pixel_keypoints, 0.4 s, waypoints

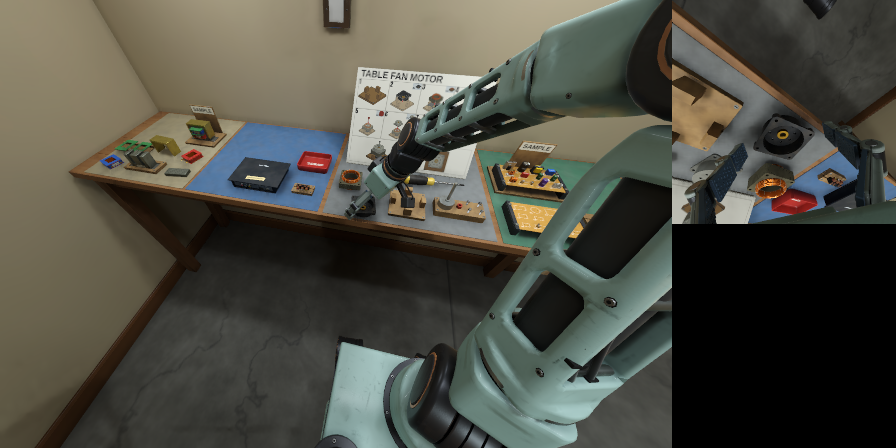R 85 -60 686, -27 36 89, -73 53 -43, 122. Base. Camera 522, 0 -63 -78

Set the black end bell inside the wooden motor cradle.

R545438502538457489515481515 B500500500
